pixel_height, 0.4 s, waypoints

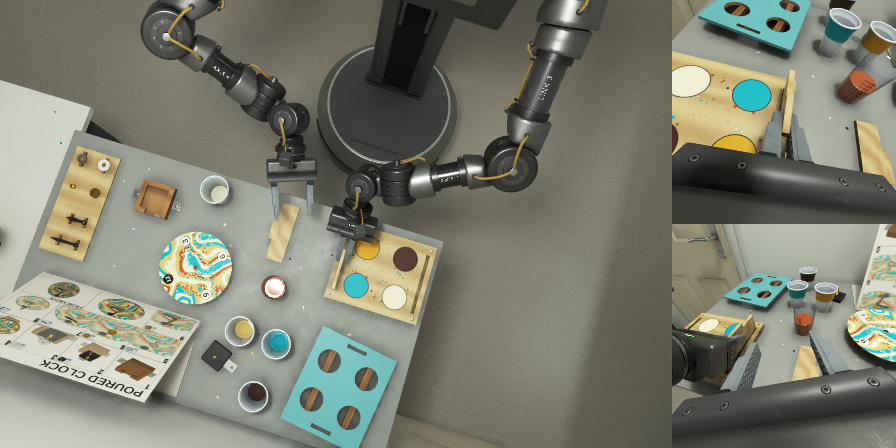R -85 1194 188, 2 38 -92, -98 -15 -8, 64. L 30 1284 90, -23 62 -75, -96 0 29, 8. Base. Camera 1344, 1 99 13, 100 -1 0

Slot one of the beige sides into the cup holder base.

R287203089522545480500 L342256060500500500492
